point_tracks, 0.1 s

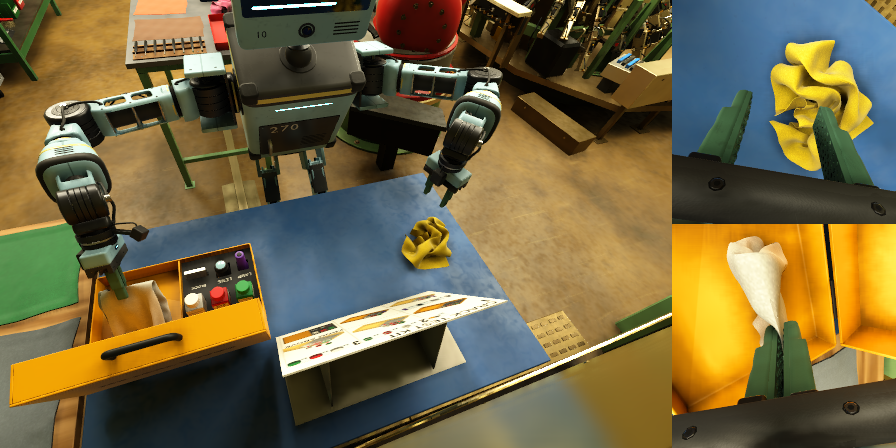R -473 151 727, 12 92 38, 31 34 -89, 3. L 285 -79 938, -6 60 80, 62 65 -44, 50. Base. Camera 812, 6 -60 -80
0: (100.2, 243.0, 0.681)
1: (122.8, 288.8, 0.737)
2: (120.0, 294.1, 0.717)
10: (448.9, 164.0, 0.842)
11: (444.1, 202.8, 0.922)
12: (425.6, 187.7, 0.953)
base: (0.000, 0.000, 0.000)

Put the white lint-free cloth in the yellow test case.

0: (103.4, 238.8, 0.700)
1: (125.1, 284.3, 0.754)
2: (122.4, 289.0, 0.735)
